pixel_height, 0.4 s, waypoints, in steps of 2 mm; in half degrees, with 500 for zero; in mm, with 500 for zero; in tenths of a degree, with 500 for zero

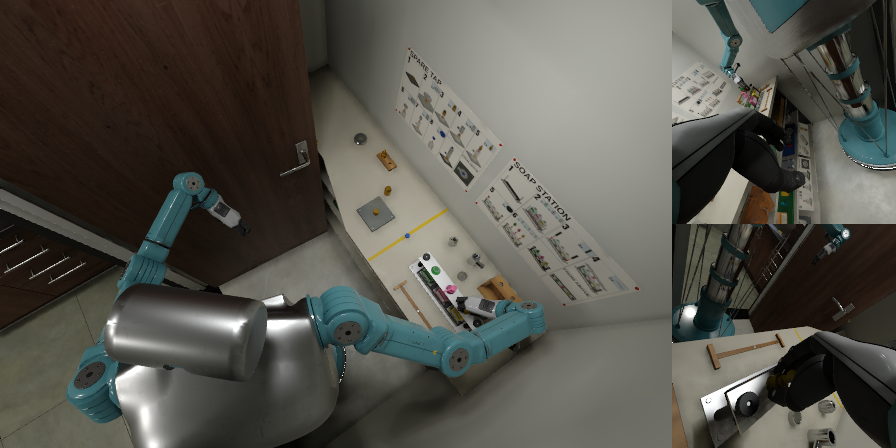R 403 1179 133, 0 100 2, -87 -1 49, 18, tips 15 30 124, 24 62 125, 7 64 125. L -351 1099 392, 3 100 -2, -88 3 48, 45, tips 16 -17 125, 24 -76 126, 6 -77 126. Base. Camera 2169, -2 94 34, 100 2 0

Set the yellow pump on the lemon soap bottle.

R466309494500596499485t502524491i499491497m499487494 L235227535500500500499t500500500i500500500m500500500 B500500500
